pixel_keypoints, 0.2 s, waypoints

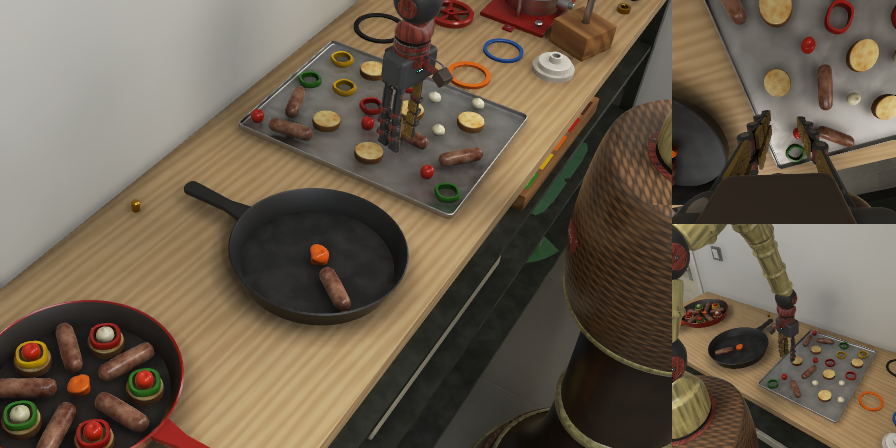R 118 -169 1846, -7 73 68, 72 -43 54, 42. Base. Camera 1226, 7 -73 -68

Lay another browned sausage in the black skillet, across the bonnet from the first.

R577262522559351521580331522 B500500500
